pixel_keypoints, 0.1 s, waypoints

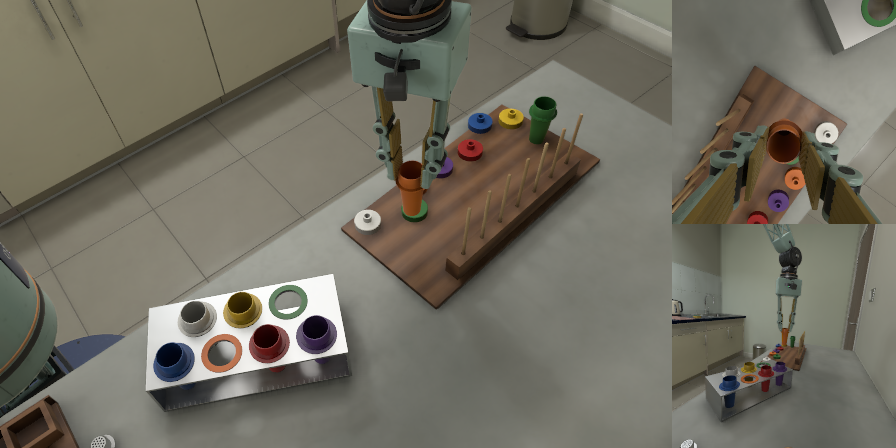R 107 -83 831, 11 60 79, -91 -27 33, 37. Base. Camera 1633, -9 -61 -79

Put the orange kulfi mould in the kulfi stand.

R526353464549457468513442467 B500500500
